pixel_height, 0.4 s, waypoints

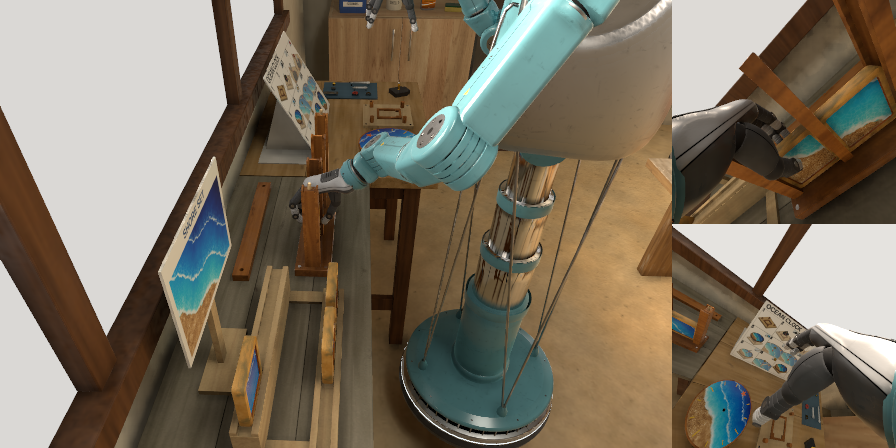R 142 368 1295, 0 100 0, -96 0 29, 96, tips 15 -12 123, 21 106 124, 4 106 125. L -52 651 856, -21 98 0, 98 21 -5, 37, tips 16 -22 125, 21 -73 125, 4 -73 125. Base. Camera 761, 0 62 79, 100 0 0

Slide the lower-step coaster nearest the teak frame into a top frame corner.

R391024393 L312209129500500500505t500503500i500499500m500498500 B500500500
